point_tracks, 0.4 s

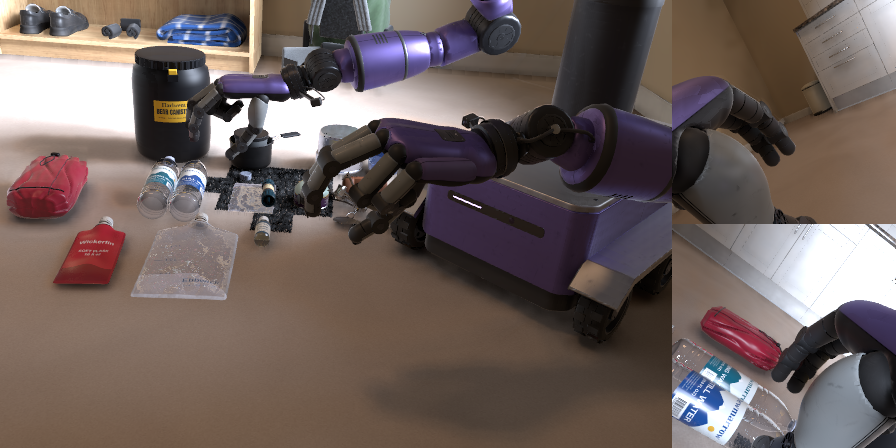R -315 -214 1725, -53 79 31, -84 -44 -31, 76, tips 26 31 217, 41 133 219, 11 133 219, -17 70 116, -37 68 105. L 4 -15 1028, -70 68 22, 63 43 65, 88, tips 26 -25 218, 41 -139 220, 11 -139 220, -17 -70 115, -37 -69 104. Camera 755, 7 -89 -45
0: (235.7, 101.2, 1.688)
1: (229.7, 149.3, 1.740)
2: (196.5, 131.4, 1.710)
3: (0.026, 0.031, 0.217)
4: (0.041, 0.133, 0.219)
5: (0.011, 0.133, 0.219)
6: (-0.017, 0.070, 0.116)
7: (-0.037, 0.068, 0.105)
10: (393.4, 158.7, 1.001)
11: (358.7, 228.0, 1.063)
12: (315.0, 197.4, 0.992)
13: (0.026, -0.025, 0.218)
14: (0.041, -0.139, 0.220)
15: (0.011, -0.139, 0.220)
16: (-0.017, -0.070, 0.115)
17: (-0.037, -0.069, 0.104)

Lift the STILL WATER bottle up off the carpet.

0: (234.8, 109.2, 1.695)
1: (228.5, 156.8, 1.747)
2: (195.4, 138.8, 1.717)
3: (0.026, 0.031, 0.218)
6: (-0.017, 0.070, 0.115)
10: (391.4, 170.3, 1.008)
11: (355.8, 238.3, 1.069)
12: (313.1, 207.6, 0.999)
13: (0.026, -0.024, 0.218)
16: (-0.018, -0.070, 0.115)
17: (-0.037, -0.069, 0.105)
